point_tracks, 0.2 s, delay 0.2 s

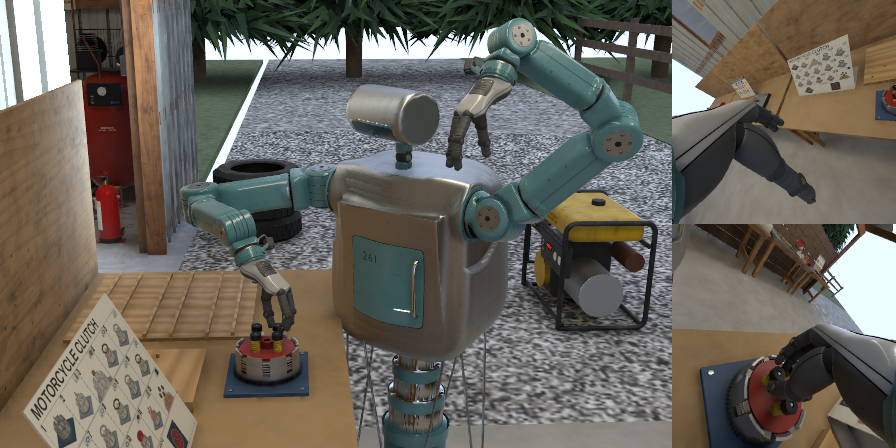R -122 209 1681, 6 98 21, 65 13 -75, 26, tips 15 26 124, 24 67 125, 7 67 125. L 238 -120 1422, 0 96 28, 63 -22 75, 96, tips 15 12 123, 21 -106 124, 4 -106 125. Base. Camera 776, 0 -96 -28
0: (272.5, 267.6, 1.655)
1: (270.1, 320.4, 1.698)
2: (283.4, 325.3, 1.663)
3: (0.015, 0.026, 0.124)
4: (0.024, 0.067, 0.125)
5: (0.007, 0.067, 0.125)
10: (472.2, 86.9, 1.389)
11: (485.1, 150.2, 1.466)
12: (452.2, 160.4, 1.379)
13: (0.015, 0.012, 0.123)
14: (0.021, -0.106, 0.124)
15: (0.004, -0.106, 0.125)
base: (0.000, 0.000, 0.000)

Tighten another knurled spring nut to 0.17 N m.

0: (268.8, 262.5, 1.644)
1: (266.1, 315.9, 1.687)
2: (280.9, 320.1, 1.655)
3: (0.014, 0.026, 0.124)
4: (0.025, 0.068, 0.125)
10: (472.2, 86.8, 1.389)
11: (485.1, 150.0, 1.466)
12: (452.2, 160.2, 1.379)
